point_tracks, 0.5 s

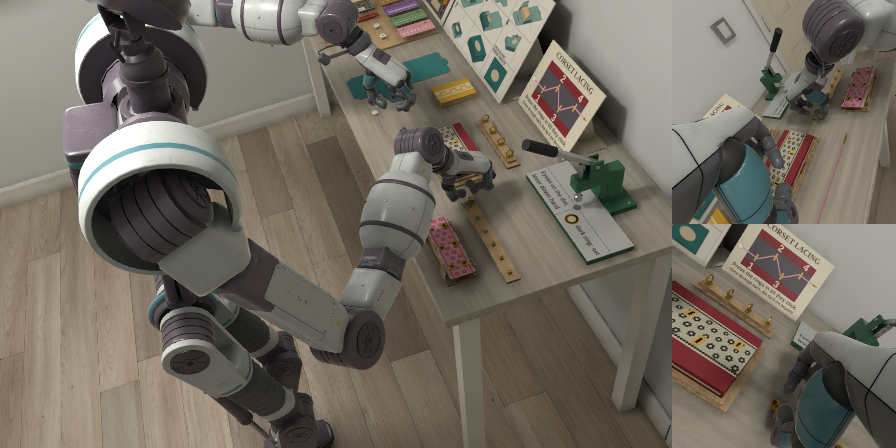R 321 -69 1737, 18 67 72, 94 -33 7, 6, tips 24 39 133, 27 77 135, 8 54 93. L 138 -283 1783, 17 67 72, -90 -20 40, 11, tips 24 -36 134, 26 -80 135, 9 -55 92. Base. Camera 1293, -17 -67 -72
0: (466.7, 157.0, 1.651)
1: (464.2, 195.9, 1.736)
2: (474.3, 192.3, 1.737)
3: (0.024, 0.039, 0.133)
4: (0.027, 0.077, 0.135)
5: (0.008, 0.054, 0.093)
10: (385.5, 67.1, 1.696)
11: (385.7, 106.7, 1.789)
12: (397.3, 108.3, 1.777)
13: (0.024, -0.036, 0.134)
14: (0.026, -0.080, 0.135)
15: (0.009, -0.055, 0.092)
base: (0.000, 0.000, 0.000)

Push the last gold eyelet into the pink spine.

0: (467.8, 159.8, 1.665)
1: (465.3, 198.2, 1.750)
2: (475.3, 194.7, 1.752)
4: (0.026, 0.078, 0.135)
10: (385.5, 67.3, 1.696)
11: (385.6, 106.8, 1.789)
12: (397.3, 108.5, 1.777)
